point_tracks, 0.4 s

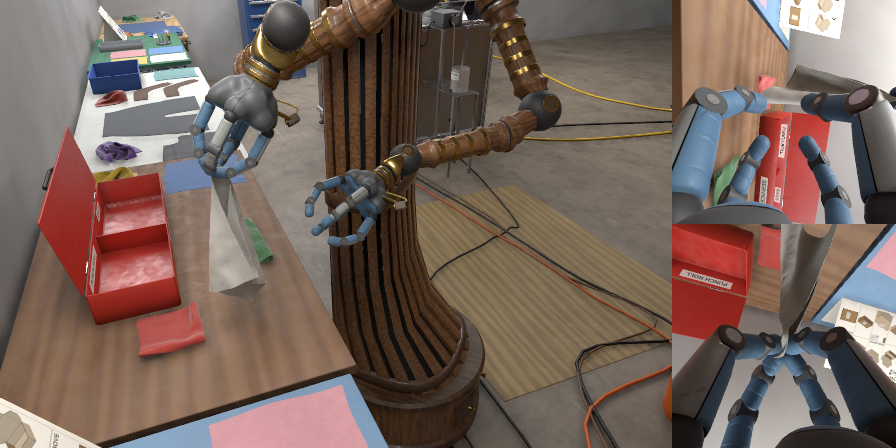R -227 -102 915, -51 83 24, -7 24 -97, 4, tips 0 -13 175, 12 0 174, 1 11 173, -10 -1 173. L -29 3 1126, -71 57 -40, 31 -26 -91, 59, tips 0 40 179, 39 0 179, 0 -39 179, -40 0 179. Base. Camera 1599, -3 -86 -51
0: (241.6, 109.6, 0.887)
1: (213.5, 166.5, 0.927)
2: (209.5, 168.1, 0.904)
3: (0.000, -0.013, 0.175)
4: (0.012, 0.000, 0.174)
5: (0.001, 0.011, 0.173)
6: (-0.010, -0.001, 0.173)
10: (358.9, 195.0, 1.175)
11: (327.3, 219.4, 1.090)
12: (317.3, 228.6, 1.163)
13: (0.000, 0.040, 0.179)
14: (0.039, 0.000, 0.179)
15: (0.000, -0.039, 0.179)
16: (-0.040, 0.000, 0.179)
base: (0.000, 0.000, 0.000)

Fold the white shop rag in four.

0: (241.1, 109.5, 0.886)
1: (211.7, 166.0, 0.924)
2: (210.4, 168.6, 0.905)
3: (0.000, -0.008, 0.171)
4: (0.002, 0.000, 0.167)
5: (0.000, 0.002, 0.168)
6: (-0.002, 0.000, 0.168)
10: (358.9, 194.8, 1.175)
11: (327.3, 219.3, 1.090)
12: (317.3, 228.5, 1.163)
13: (0.000, 0.039, 0.179)
14: (0.040, 0.000, 0.179)
15: (0.000, -0.040, 0.179)
